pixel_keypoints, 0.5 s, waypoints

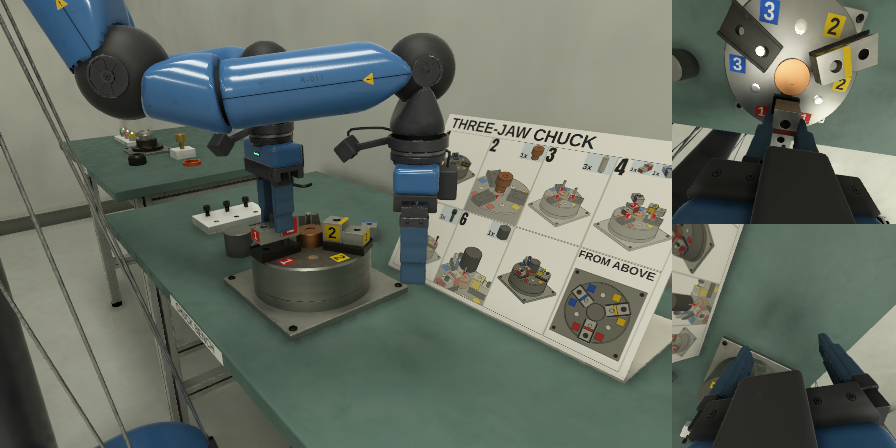R 99 39 608, 3 93 35, -20 35 -91, 94. L -92 -6 751, 2 94 35, 59 27 -76, 32. Base. Camera 398, -3 -93 -35

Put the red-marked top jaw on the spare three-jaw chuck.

R580406500 L435390506446508514435498497 B500500500
